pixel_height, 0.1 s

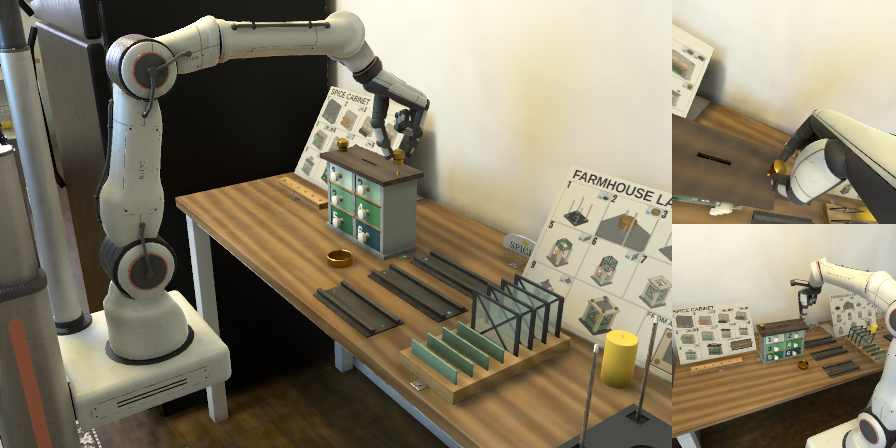R 131 436 1447, 0 100 0, 95 0 31, 12, tips 21 43 176, 22 89 177, 9 64 89, -14 60 80, -31 60 72. Base. Camera 694, -1 39 92, 100 2 0

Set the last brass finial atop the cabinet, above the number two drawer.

R398151253500500500488t501514496i502487496m500500500r500500499l501499500 B500500500
